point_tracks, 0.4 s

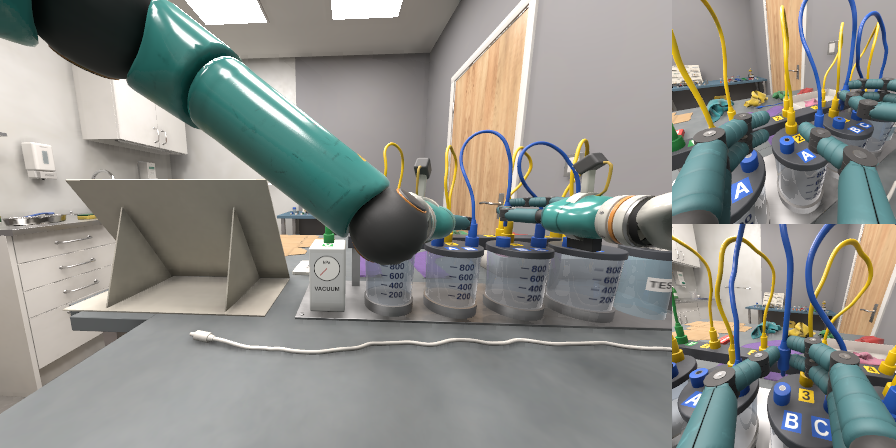R 326 -27 427, -12 -14 98, 99 -12 11, 6, tips 0 -12 144, 12 11 146, -12 12 146. L 177 -13 413, 55 -7 84, 83 16 -53, 32, tips 0 25 145, 12 -24 147, -12 -24 147. Base. Camera 241, 0 -99 -14
0: (587.0, 215.8, 0.309)
1: (503.1, 209.5, 0.425)
2: (515.9, 207.9, 0.428)
3: (0.000, -0.012, 0.144)
4: (0.012, 0.011, 0.146)
5: (-0.012, 0.012, 0.146)
10: (416.0, 219.5, 0.313)
11: (448.1, 218.2, 0.400)
12: (417.9, 214.0, 0.427)
13: (0.000, 0.025, 0.145)
14: (0.012, -0.024, 0.147)
15: (-0.012, -0.024, 0.147)
base: (0.000, 0.000, 0.000)

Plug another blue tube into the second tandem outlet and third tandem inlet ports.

0: (584.7, 230.2, 0.313)
1: (503.6, 220.5, 0.430)
2: (513.2, 219.2, 0.432)
3: (0.000, 0.013, 0.130)
4: (0.012, -0.009, 0.137)
5: (-0.012, -0.011, 0.136)
10: (416.1, 219.9, 0.313)
11: (448.2, 218.6, 0.400)
12: (417.9, 214.4, 0.427)
13: (0.000, 0.025, 0.146)
14: (0.012, -0.023, 0.147)
